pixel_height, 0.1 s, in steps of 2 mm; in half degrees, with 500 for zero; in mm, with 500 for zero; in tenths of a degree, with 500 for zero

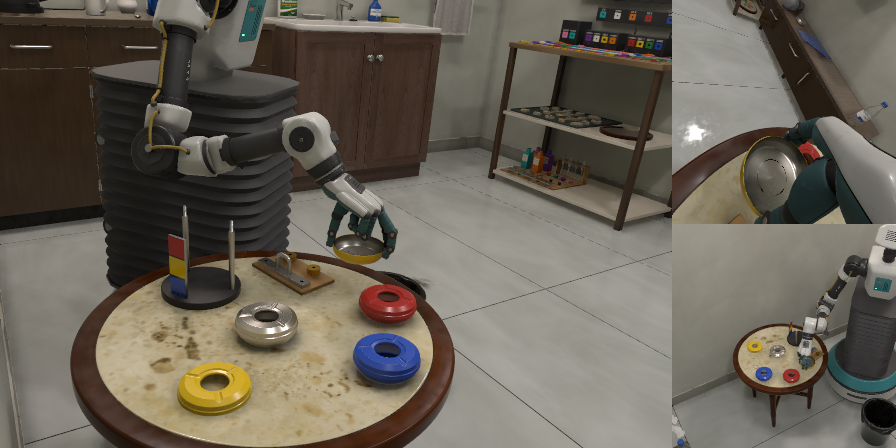R 71 438 974, 1 100 0, 96 -1 -27, 91, tips 15 -7 124, 23 99 126, 6 99 126, -10 43 56, -22 42 50. Base. Camera 1030, 2 38 93, 100 -6 0

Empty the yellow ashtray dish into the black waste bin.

R353256296500509500485t501522502i499486502m501491500r500499500l501500500 B500500500
